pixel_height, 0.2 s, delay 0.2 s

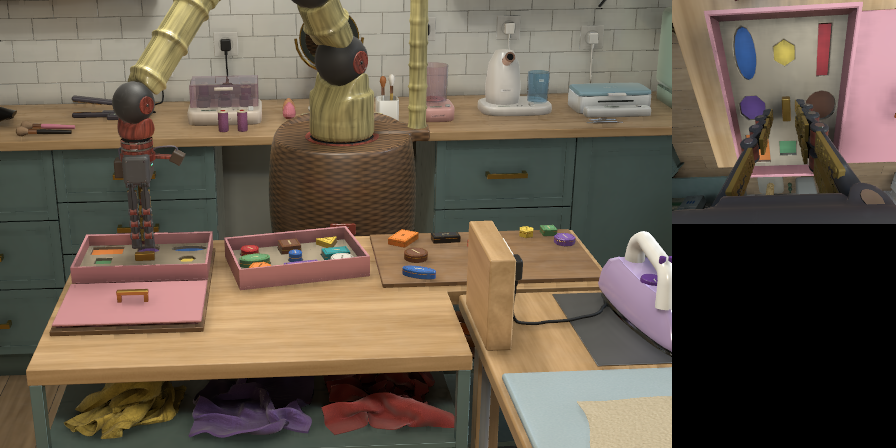R -399 750 2023, 0 100 1, 5 1 -100, 32. Camera 829, 0 34 94, 100 1 0

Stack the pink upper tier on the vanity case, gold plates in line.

R142238072500500500500
